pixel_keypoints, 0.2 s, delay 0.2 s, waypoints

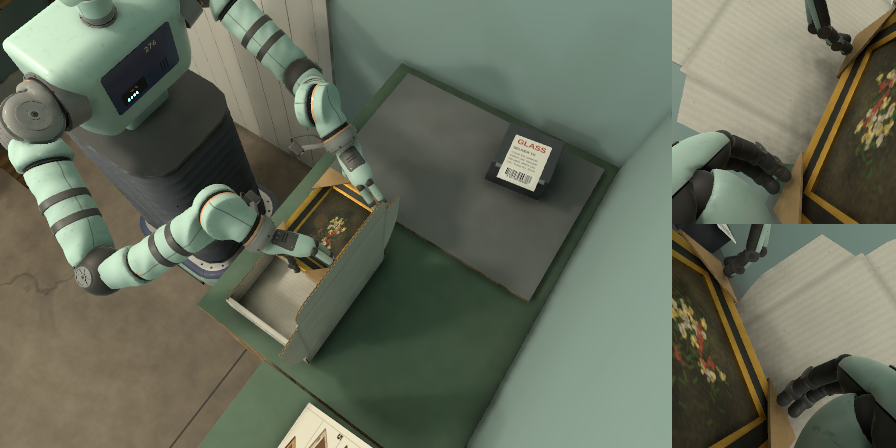R -39 81 876, 32 63 71, 92 0 -40, 59, tips 11 3 104, 18 74 105, 3 75 105. L 66 -50 929, 38 55 75, -43 -61 67, 58, tips 12 -3 104, 18 -74 105, 3 -74 105. Base. Camera 925, -5 -43 -90

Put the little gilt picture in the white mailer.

R426559464439615464470620471t516512499i500500500m500499500 L486453462503495462519527471t516489500i500500500m500499500 B499500500
